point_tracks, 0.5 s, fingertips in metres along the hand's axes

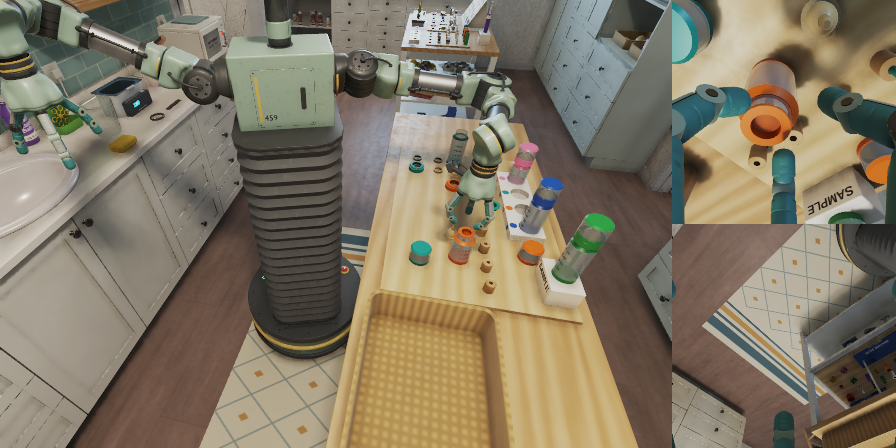R -579 -166 751, 1 73 68, 99 -8 8, 142, tips 0 -82 147, 71 41 147, -71 41 147. L 352 -16 951, 0 73 68, 41 -62 67, 51, tips 0 34 146, 29 -17 146, -29 -17 146. Base. Camera 780, 0 -73 -68
0: (28.6, 88.7, 0.669)
1: (21.5, 147.2, 0.744)
2: (102.2, 142.3, 0.757)
3 thumb: (0.000, -0.082, 0.147)
4 index: (0.071, 0.041, 0.147)
5 middle: (-0.071, 0.041, 0.147)
10: (478.1, 180.7, 0.869)
11: (468.0, 209.2, 0.974)
12: (463.6, 225.3, 0.927)
13 thumb: (0.000, 0.034, 0.146)
14 index: (0.029, -0.017, 0.146)
15 middle: (-0.029, -0.017, 0.146)
base: (0.000, 0.000, 0.000)

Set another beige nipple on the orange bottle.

0: (28.9, 88.4, 0.669)
1: (21.7, 146.9, 0.744)
2: (102.4, 142.1, 0.758)
10: (465.5, 184.2, 0.957)
11: (458.6, 210.2, 1.061)
12: (452.3, 224.7, 1.015)
13 thumb: (0.000, 0.033, 0.146)
